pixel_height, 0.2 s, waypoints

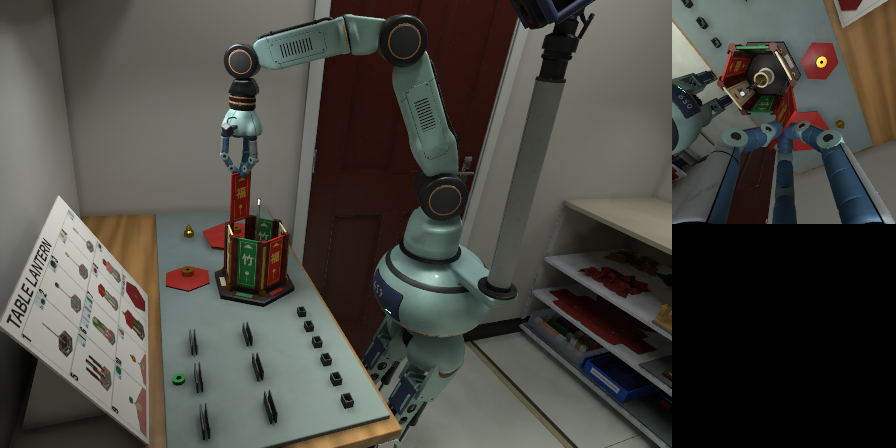R -190 328 988, 2 100 -2, -78 3 63, 0, tips 0 -10 146, 6 4 145, -4 4 145. Base. Camera 626, 5 40 91, 99 -13 0

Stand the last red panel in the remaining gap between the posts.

R240173292501500502514t500519489i479487484m520486483 B500499500
